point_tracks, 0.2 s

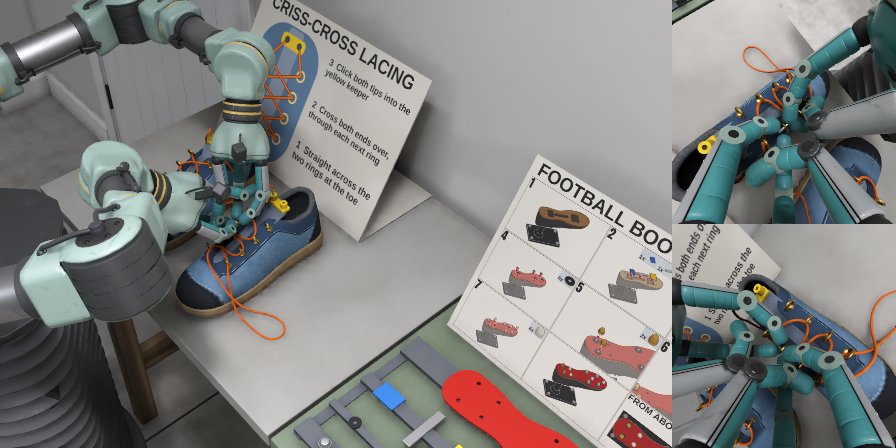R -169 -5 1289, 58 26 78, -44 90 3, 9, tips 0 24 114, 6 3 144, -5 3 144. L -158 -15 1298, -8 97 24, -82 8 -57, 21, tips 0 -28 101, 12 -7 146, -12 -7 146. Base. Camera 1000, 0 -72 -70
0: (171.9, 198.8, 1.196)
1: (231.6, 211.9, 1.289)
2: (223.6, 228.3, 1.290)
3: (0.000, 0.024, 0.114)
4: (0.006, 0.003, 0.144)
5: (-0.005, 0.003, 0.144)
10: (239.7, 138.5, 1.269)
11: (224.2, 214.4, 1.287)
12: (247.1, 212.6, 1.310)
13: (0.000, -0.028, 0.101)
14: (0.012, -0.007, 0.146)
15: (-0.012, -0.007, 0.146)
base: (0.000, 0.000, 0.000)

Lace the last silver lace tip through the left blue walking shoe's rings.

0: (171.8, 198.8, 1.196)
1: (232.4, 210.1, 1.289)
2: (222.7, 229.9, 1.290)
3: (0.000, 0.024, 0.113)
4: (-0.011, 0.001, 0.134)
5: (0.011, 0.000, 0.135)
10: (239.6, 138.4, 1.269)
11: (227.0, 214.0, 1.290)
12: (244.1, 212.7, 1.307)
13: (0.000, -0.028, 0.100)
14: (0.002, -0.002, 0.143)
15: (-0.002, -0.001, 0.143)
